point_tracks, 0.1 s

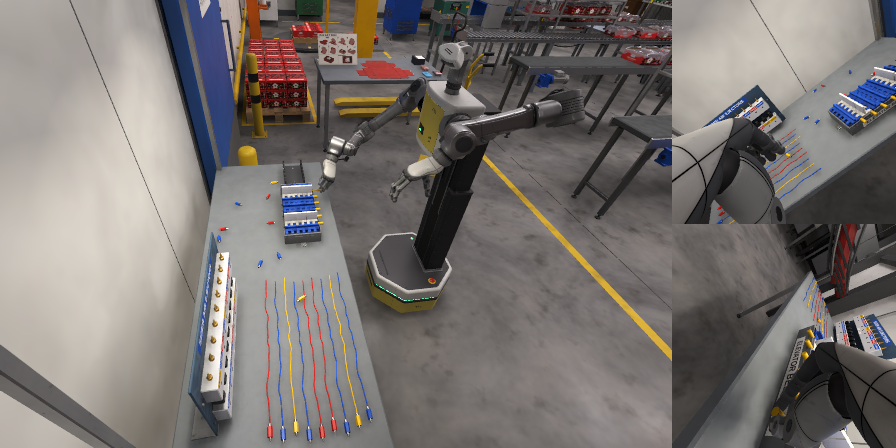R -73 -180 1676, -51 67 54, 12 68 -72, 0, tips 17 38 134, 18 61 136, 7 47 76, -11 38 68. L 252 -103 1112, -6 73 68, 98 -7 16, 104, tips 9 10 133, 25 -112 135, 6 -113 135, -11 -113 131. Base. Camera 1066, 5 -73 -68
0: (332.5, 170.1, 1.611)
1: (320.5, 186.7, 1.684)
2: (320.8, 189.0, 1.669)
3: (0.017, 0.038, 0.134)
4: (0.018, 0.061, 0.136)
5: (0.007, 0.047, 0.076)
6: (-0.011, 0.038, 0.068)
10: (417.2, 162.2, 1.031)
11: (426.4, 191.5, 1.122)
12: (391.8, 193.6, 1.102)
13: (0.009, 0.010, 0.133)
14: (0.025, -0.112, 0.135)
15: (0.006, -0.113, 0.135)
16: (-0.011, -0.113, 0.131)
base: (0.000, 0.000, 0.000)

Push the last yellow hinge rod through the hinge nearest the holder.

0: (327.7, 170.4, 1.607)
1: (315.8, 187.0, 1.679)
2: (316.1, 189.4, 1.665)
3: (0.017, 0.054, 0.128)
4: (0.020, 0.044, 0.129)
5: (0.007, 0.047, 0.075)
6: (-0.011, 0.039, 0.068)
10: (417.1, 162.2, 1.031)
11: (426.4, 191.5, 1.122)
12: (391.8, 193.6, 1.102)
